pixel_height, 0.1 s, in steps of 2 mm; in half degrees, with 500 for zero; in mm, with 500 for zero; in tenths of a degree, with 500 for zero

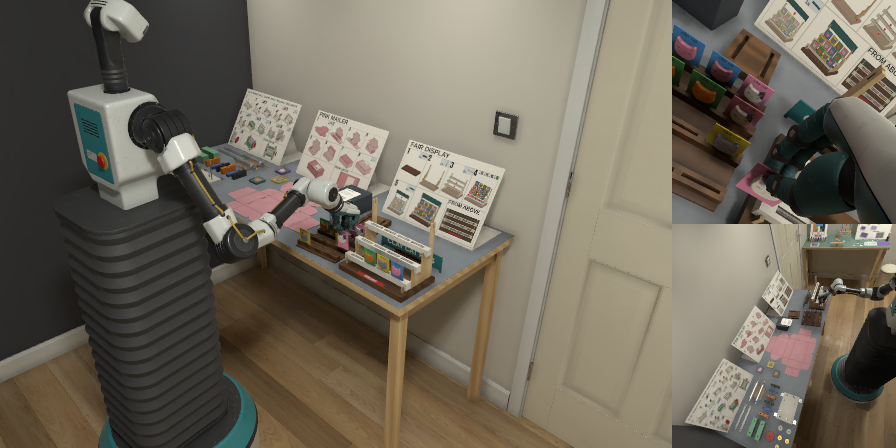R 21 871 1601, 0 99 10, 66 -8 75, 0, tips 15 40 124, 24 53 125, 6 51 126, -10 42 56, -22 42 51. Base. Camera 1798, 0 47 88, 100 0 0

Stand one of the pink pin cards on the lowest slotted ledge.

R353231468499501496501t500511496i499495498m500495497r499501499l500500500 B500500500
